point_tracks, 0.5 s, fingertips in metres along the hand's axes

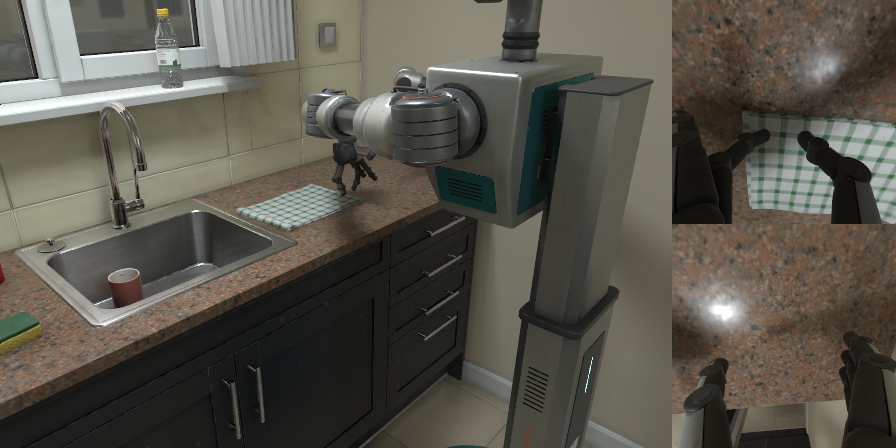R 235 -253 1785, 4 91 41, 69 -32 64, 126, tips 0 -75 145, 23 74 147, 0 74 147, -23 74 147. L 38 -110 1597, 4 91 42, -67 33 -66, 31, tips 0 25 145, 23 -100 132, 0 -24 146, -23 -100 132. Base. Camera 750, -2 -92 -39
0: (404.7, 113.3, 1.736)
1: (390.7, 153.7, 1.738)
2: (416.9, 143.7, 1.832)
3 thumb: (0.000, -0.075, 0.145)
4 index: (0.023, 0.074, 0.147)
5 middle: (0.000, 0.074, 0.147)
6 ring: (-0.023, 0.074, 0.147)
10: (346.5, 148.6, 1.547)
11: (342.1, 189.3, 1.580)
12: (353.1, 184.5, 1.614)
13 thumb: (0.000, 0.025, 0.145)
14 index: (0.023, -0.100, 0.132)
15 middle: (0.000, -0.024, 0.146)
16 ring: (-0.023, -0.100, 0.132)
base: (0.000, 0.000, 0.000)

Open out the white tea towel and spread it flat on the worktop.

0: (406.1, 113.2, 1.739)
1: (392.2, 153.4, 1.742)
2: (418.3, 143.5, 1.836)
5 middle: (0.000, 0.074, 0.146)
10: (348.8, 148.8, 1.559)
11: (344.4, 189.1, 1.592)
12: (355.2, 184.4, 1.626)
14 index: (0.023, -0.104, 0.127)
15 middle: (0.000, -0.023, 0.147)
16 ring: (-0.023, -0.104, 0.127)
